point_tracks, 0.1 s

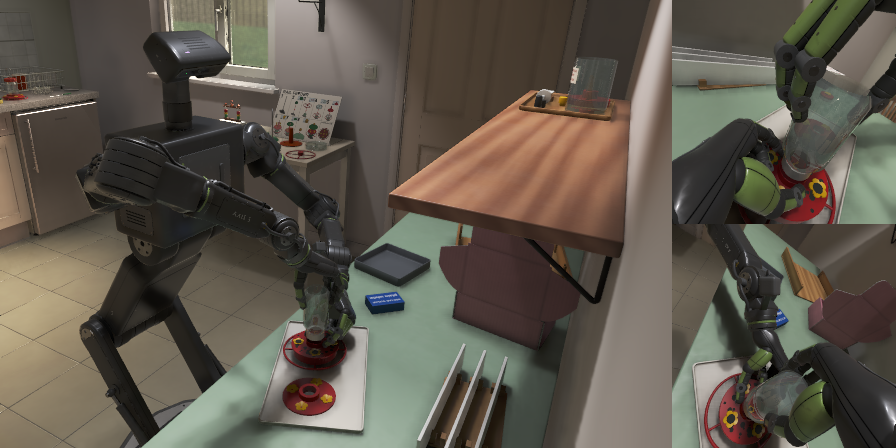R -46 163 1135, -3 92 39, 77 -23 60, 47, tips 16 18 124, 21 80 126, 4 80 126, -12 72 122, -27 74 109. L -39 257 1183, -56 76 -32, -73 -27 63, 23, tips 21 -21 124, 18 -74 125, 6 -43 72, -10 -41 65, -21 -39 59. Base. Camera 741, 4 -92 -39
0: (314.8, 248.4, 1.088)
1: (301.4, 303.1, 1.115)
2: (325.9, 293.5, 1.155)
3: (0.016, 0.018, 0.124)
4: (0.021, 0.080, 0.126)
5: (0.004, 0.080, 0.126)
6: (-0.012, 0.072, 0.122)
7: (-0.027, 0.074, 0.109)
10: (347.2, 293.8, 1.221)
11: (311.2, 332.6, 1.197)
12: (324.6, 340.4, 1.170)
13: (0.021, -0.021, 0.124)
14: (0.018, -0.074, 0.125)
15: (0.006, -0.043, 0.072)
16: (-0.010, -0.041, 0.065)
17: (-0.021, -0.039, 0.059)
base: (0.000, 0.000, 0.000)

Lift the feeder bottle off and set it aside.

0: (315.0, 248.9, 1.086)
1: (305.7, 303.5, 1.113)
2: (321.0, 294.0, 1.152)
3: (0.018, 0.057, 0.110)
4: (0.021, 0.054, 0.120)
5: (0.005, 0.063, 0.121)
6: (-0.013, 0.067, 0.121)
10: (346.8, 298.3, 1.227)
11: (310.6, 336.8, 1.207)
12: (324.3, 345.4, 1.179)
13: (0.015, -0.020, 0.124)
14: (0.015, -0.077, 0.125)
15: (0.006, -0.044, 0.072)
16: (-0.010, -0.041, 0.064)
